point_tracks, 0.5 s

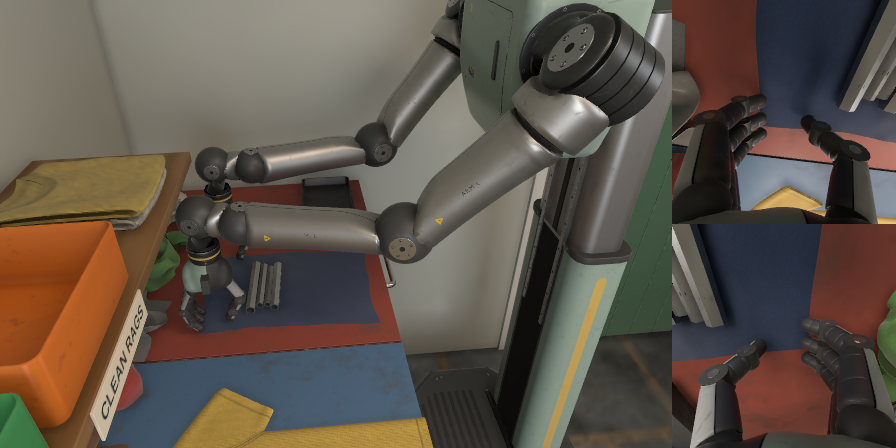R -257 72 1171, 0 84 54, -100 4 -6, 40, tips 0 -29 145, 23 28 146, 0 28 147, -23 28 146. L -242 184 993, 0 84 54, 99 -7 12, 39, tips 0 29 145, 23 -28 146, 0 -28 146, -23 -28 146. Base. Camera 1511, -3 -84 -54
0: (219.7, 210.0, 1.106)
1: (239.0, 252.8, 1.173)
2: (213.5, 253.9, 1.169)
3: (0.000, -0.029, 0.145)
4: (0.023, 0.028, 0.146)
5: (0.000, 0.028, 0.147)
6: (-0.023, 0.028, 0.146)
10: (206.0, 267.0, 0.928)
11: (229.1, 313.1, 0.997)
12: (199.1, 316.0, 0.989)
13: (0.000, 0.029, 0.145)
14: (0.023, -0.028, 0.146)
15: (0.000, -0.028, 0.146)
16: (-0.023, -0.028, 0.146)
base: (0.000, 0.000, 0.000)

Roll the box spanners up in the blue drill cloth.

0: (219.7, 210.6, 1.107)
1: (239.3, 253.2, 1.174)
2: (213.7, 254.5, 1.171)
3: (0.000, -0.030, 0.144)
4: (0.023, 0.028, 0.147)
5: (0.000, 0.028, 0.146)
10: (205.3, 267.9, 0.930)
11: (229.4, 313.4, 0.998)
12: (199.3, 316.6, 0.991)
14: (0.023, -0.028, 0.147)
15: (0.000, -0.028, 0.147)
16: (-0.023, -0.028, 0.147)
